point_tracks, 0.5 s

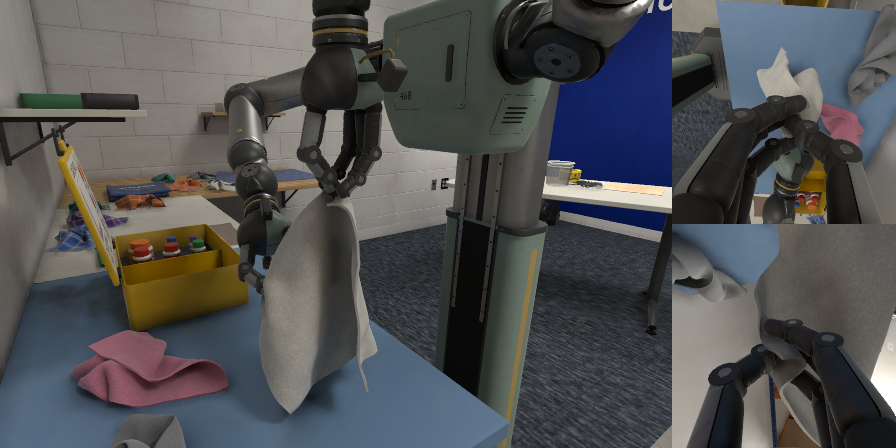R -84 93 540, 26 71 -66, 95 -8 29, 0, tips 0 -7 145, 23 -9 142, 0 8 149, -23 -8 143. L 6 -49 456, 1 95 30, -86 16 -49, 0, tips 0 10 145, 23 11 141, 0 -6 148, -23 10 142. Base. Camera 412, 1 -96 -28
0: (264.2, 228.2, 0.619)
1: (268.6, 289.4, 0.537)
2: (282.7, 287.6, 0.543)
3: (0.000, -0.007, 0.145)
4: (0.023, -0.009, 0.142)
5: (0.000, 0.008, 0.149)
6: (-0.023, -0.008, 0.143)
10: (339.3, 74.8, 0.419)
11: (332.5, 182.9, 0.451)
12: (346.7, 181.1, 0.460)
13: (0.000, 0.010, 0.145)
14: (0.023, 0.011, 0.141)
15: (0.000, -0.006, 0.148)
16: (-0.023, 0.010, 0.142)
base: (0.000, 0.000, 0.000)

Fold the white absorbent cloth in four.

0: (266.9, 206.4, 0.623)
1: (275.1, 272.6, 0.561)
2: (288.3, 270.7, 0.568)
3: (0.000, 0.012, 0.133)
4: (0.023, -0.010, 0.141)
5: (0.000, -0.010, 0.141)
6: (-0.023, -0.010, 0.141)
10: (355.9, 84.3, 0.409)
11: (349.2, 193.4, 0.445)
12: (363.3, 190.8, 0.455)
13: (0.000, -0.010, 0.133)
14: (0.023, 0.010, 0.141)
15: (0.000, 0.012, 0.141)
